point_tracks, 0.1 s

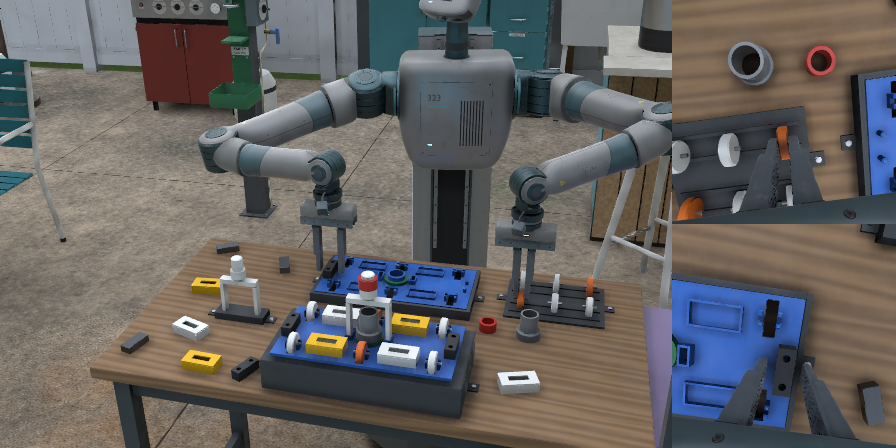R -13 103 1966, 3 90 43, -96 -10 27, 44. L 422 150 1819, 3 90 43, -96 -9 26, 13. Base. Camera 994, -4 -90 -44
0: (327.9, 220.7, 1.914)
1: (342.1, 266.2, 1.958)
2: (317.3, 263.4, 1.975)
10: (524.2, 242.2, 1.767)
11: (513.2, 288.4, 1.824)
12: (528.0, 290.1, 1.815)
base: (0.000, 0.000, 0.000)

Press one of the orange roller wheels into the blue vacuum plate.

0: (327.8, 220.7, 1.914)
1: (342.0, 266.2, 1.958)
2: (317.2, 263.4, 1.975)
10: (524.2, 242.4, 1.767)
11: (516.0, 289.0, 1.822)
12: (525.2, 290.0, 1.817)
